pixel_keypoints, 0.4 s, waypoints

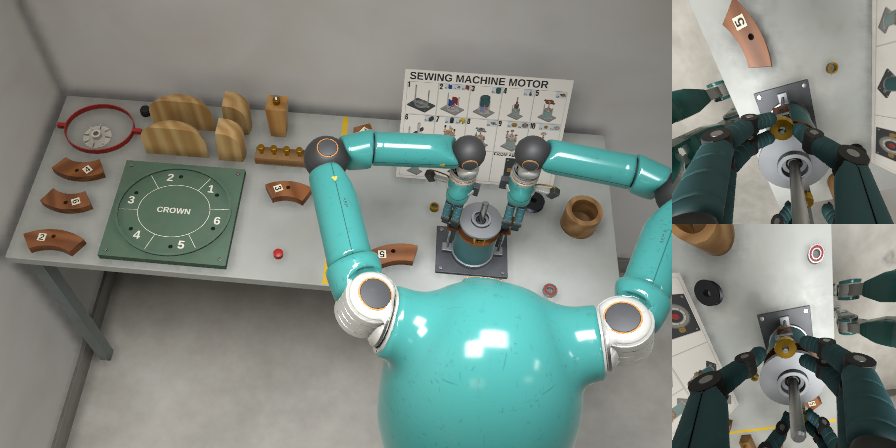R 409 -23 1746, 1 53 85, -23 83 -51, 36, tips 0 -28 146, 12 25 147, -12 24 147. L 280 -27 1766, 1 52 85, 41 -78 47, 17, tips 0 17 145, 12 -16 146, -12 -17 146. Base. Camera 1668, -1 -53 -85

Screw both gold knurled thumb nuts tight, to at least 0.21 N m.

R707421469700445475691491466t500485499i500516500m500517500 L623439499618477497615487501t500469482i500523489m500524489 B500500500
